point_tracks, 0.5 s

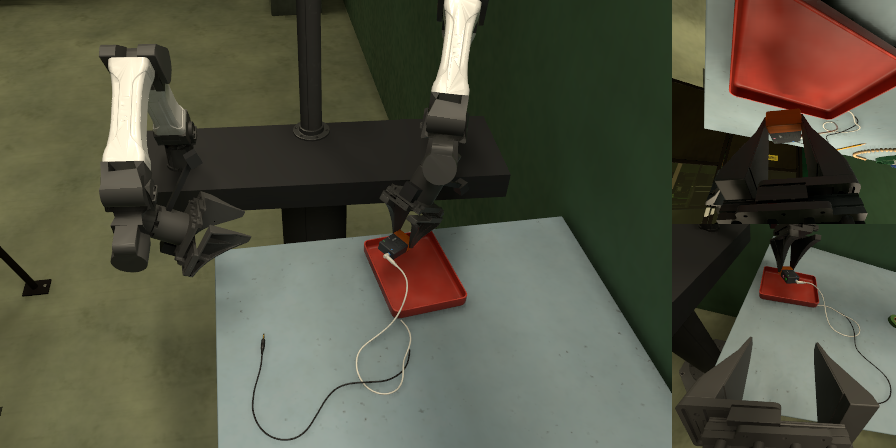R -167 1 1149, 84 28 46, 25 56 -79, 75. L 134 25 1265, -47 83 31, 68 56 -47, 39. Camera 944, 0 -75 -67
0: (175.0, 203.3, 1.093)
1: (236.5, 208.9, 1.187)
2: (243.5, 239.3, 1.112)
10: (436.2, 183.5, 1.227)
11: (415.6, 244.7, 1.251)
12: (393.3, 227.3, 1.279)

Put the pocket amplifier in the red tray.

0: (175.0, 203.3, 1.093)
1: (236.6, 209.0, 1.186)
2: (243.5, 239.4, 1.112)
10: (439.9, 196.3, 1.261)
11: (424.1, 256.4, 1.286)
12: (404.9, 242.0, 1.318)
